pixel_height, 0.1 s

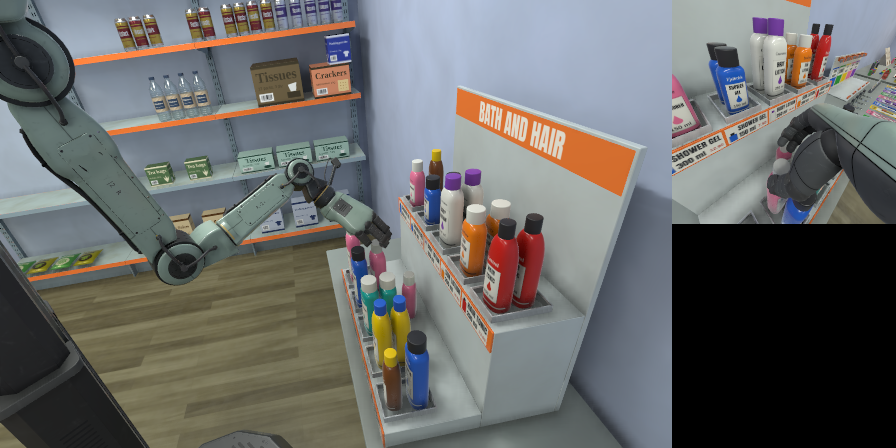R 45 517 812, 40 86 31, 61 0 -79, 50, tips 19 22 148, 30 91 150, 8 91 150, -13 48 79. Base. Camera 748, -6 50 86, 99 12 0

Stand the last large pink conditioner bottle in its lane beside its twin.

R374234230500499500500t500499500i500500500m500499500r500500500 B500500500
